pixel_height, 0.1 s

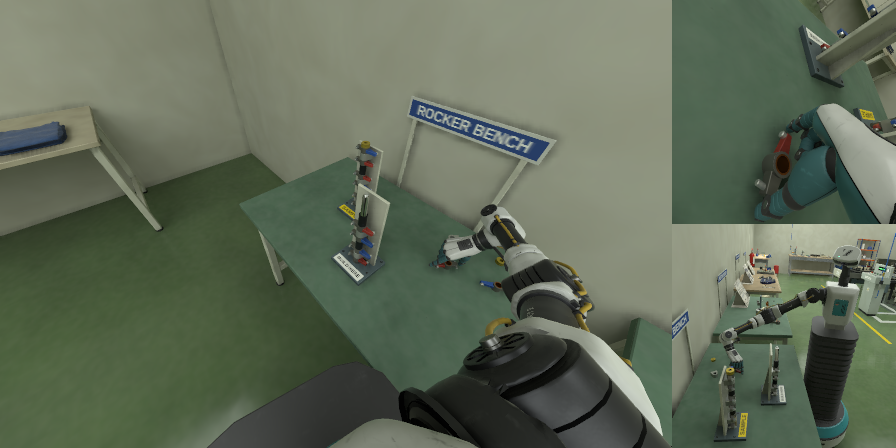R 415 686 467, -1 98 17, -100 0 -4, 66, tips 15 -8 124, 15 102 125, 7 44 74, -10 40 66, -22 39 59. Base. Head -26 44. Camera 703, 1 72 70, 100 -1 0

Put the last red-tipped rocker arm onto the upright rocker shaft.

R445262018500500500499t500500500i500500500m500500500r500500500l500500499 E501500
